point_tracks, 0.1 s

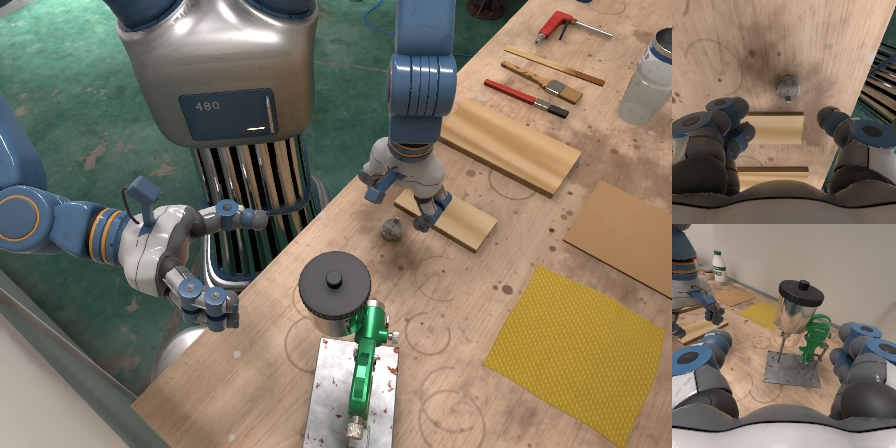R -108 39 528, 98 19 1, -14 73 -67, 100, tips 0 -62 116, 15 60 117, -15 60 117. L 98 -36 741, 1 56 83, -82 -47 33, 62, tips 0 43 115, 15 -42 117, -15 -42 117. Camera 687, -1 -56 -83
0: (124.8, 238.2, 0.527)
1: (248.8, 219.2, 0.568)
2: (218.2, 306.3, 0.488)
3: (0.000, -0.062, 0.116)
4: (0.015, 0.060, 0.117)
5: (-0.015, 0.060, 0.117)
10: (409.5, 143.6, 0.642)
11: (377.1, 186.7, 0.754)
12: (424.1, 211.5, 0.727)
13: (0.000, 0.043, 0.115)
14: (0.015, -0.042, 0.117)
15: (-0.015, -0.042, 0.117)

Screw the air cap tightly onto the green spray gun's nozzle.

0: (150.3, 243.3, 0.551)
1: (269.8, 226.7, 0.568)
2: (228.8, 318.9, 0.500)
4: (0.015, 0.061, 0.118)
5: (-0.015, 0.061, 0.118)
10: (407.9, 154.1, 0.657)
11: (376.8, 194.1, 0.771)
12: (422.0, 220.0, 0.743)
